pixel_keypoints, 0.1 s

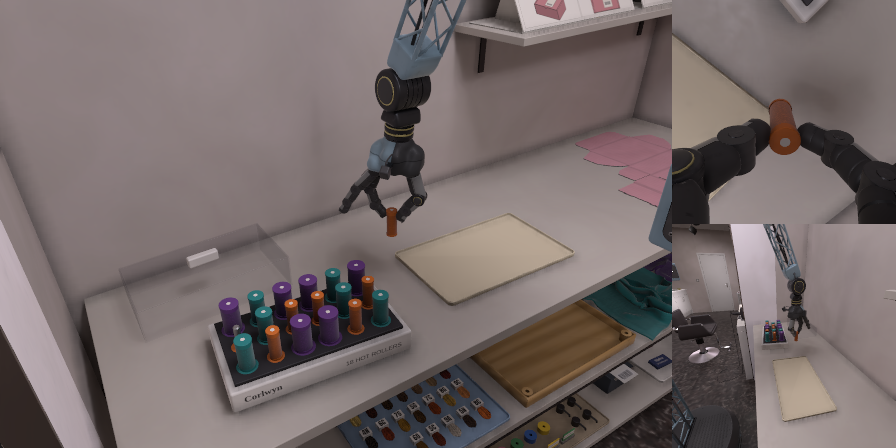R 125 -30 1146, -1 84 55, -92 -23 33, 19, tips 0 -22 176, 30 102 173, 0 20 178, -30 106 171. Camera 750, -5 -85 -52

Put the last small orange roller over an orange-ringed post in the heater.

R541411467543488471532484467t500511496i500496503m500484494r500496502
